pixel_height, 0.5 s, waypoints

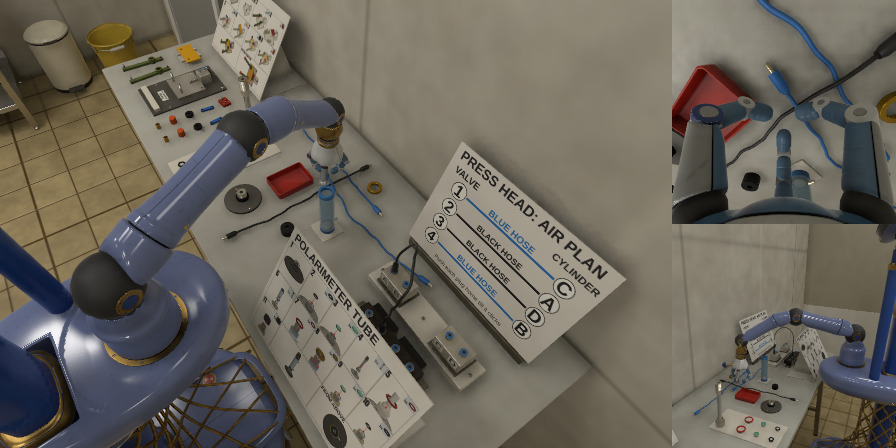R -28 943 869, -6 99 9, 78 10 -62, 28, tips 0 -22 133, 19 11 133, -19 11 132. Base. Camera 982, 0 81 59, 100 0 0

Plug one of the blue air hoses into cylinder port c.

R325174036500500500501t500500499i500500500m500500501 B500500500
